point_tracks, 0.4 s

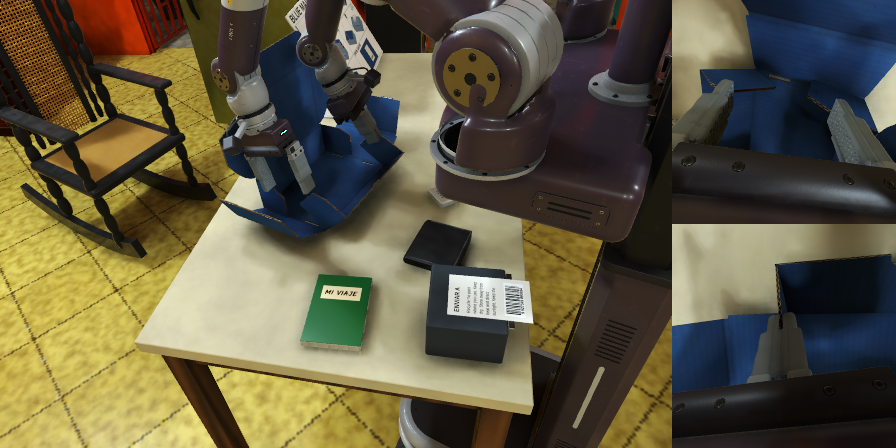R 79 -188 1034, 53 67 52, -39 74 -55, 2. L -93 -76 915, 33 80 51, -77 -8 63, 94. Base. Camera 634, -11 -75 -66
0: (342.8, 89.2, 0.971)
1: (373.6, 131.8, 1.040)
2: (370.1, 138.2, 1.028)
10: (260.4, 126.0, 0.854)
11: (265.5, 182.1, 0.951)
12: (308.3, 184.0, 0.880)
base: (0.000, 0.000, 0.000)

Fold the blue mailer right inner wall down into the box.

0: (338.8, 91.5, 0.986)
1: (369.0, 133.8, 1.055)
2: (365.0, 140.9, 1.040)
10: (260.5, 127.6, 0.857)
11: (266.2, 183.6, 0.953)
12: (308.7, 185.0, 0.881)
